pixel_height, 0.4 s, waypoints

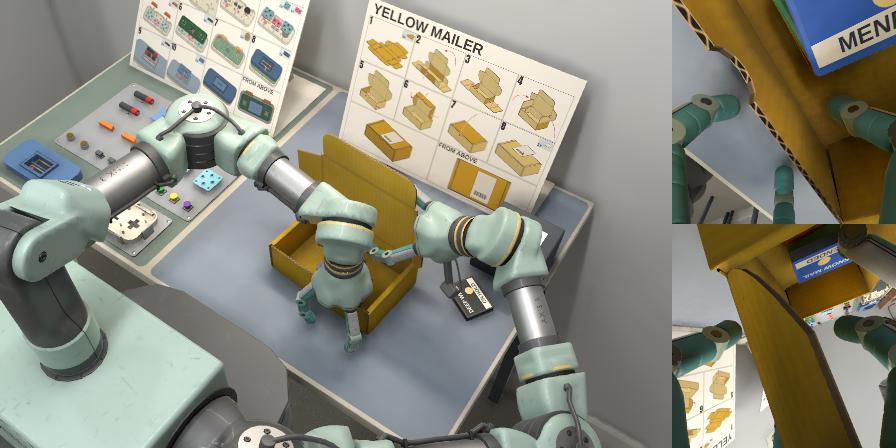R 94 888 714, -60 57 56, -75 -65 -13, 79, tips 0 -45 146, 45 26 146, -39 23 146. L 4 996 601, -4 100 -5, 64 7 76, 77, tips 0 46 146, 41 -23 147, -41 -23 147. Base. Camera 1015, 0 78 63, 100 0 0

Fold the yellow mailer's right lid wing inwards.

R396228128500500500501t500500500i500500500m499500501 L337323011498500503504t500506501i500499500m499499500 B500500500
